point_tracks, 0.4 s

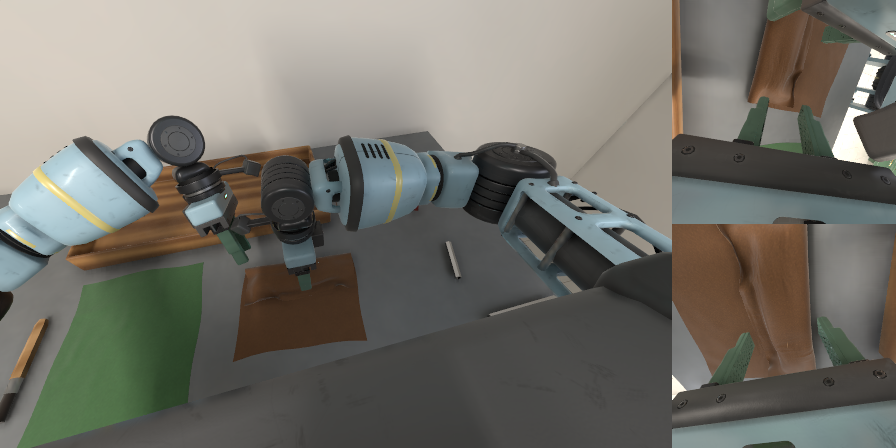R -68 84 509, -1 63 78, -24 -76 61, 76. L -177 50 476, 30 83 47, 21 42 -88, 36. Base. Head -14 52. Camera 500, 0 -62 -78
0: (293.9, 228.2, 0.415)
1: (305.0, 286.4, 0.479)
2: (297.5, 245.2, 0.538)
10: (206.7, 193.4, 0.420)
11: (239.3, 257.9, 0.452)
12: (242.7, 242.6, 0.501)
base: (0.000, 0.000, 0.000)
head: (-0.250, 0.901)

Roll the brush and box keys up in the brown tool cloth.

0: (286.7, 234.9, 0.424)
1: (298.7, 291.0, 0.489)
2: (291.9, 249.9, 0.547)
10: (206.6, 193.5, 0.420)
11: (239.3, 258.0, 0.451)
12: (242.7, 242.7, 0.501)
